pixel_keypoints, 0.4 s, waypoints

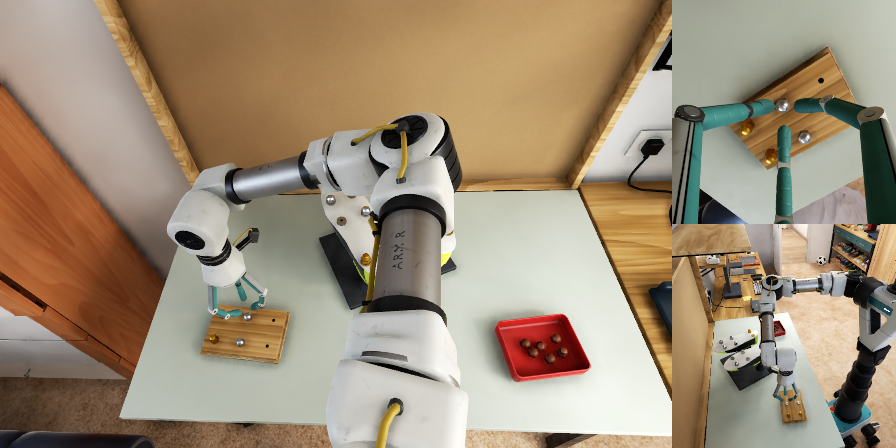R -199 176 865, 8 61 79, 33 73 -60, 25, tips 0 -19 199, 16 9 200, -17 10 200. Camera 852, -7 -61 -79

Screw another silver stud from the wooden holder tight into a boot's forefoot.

R396596541409624534413645540t500500500i500500500m500500500
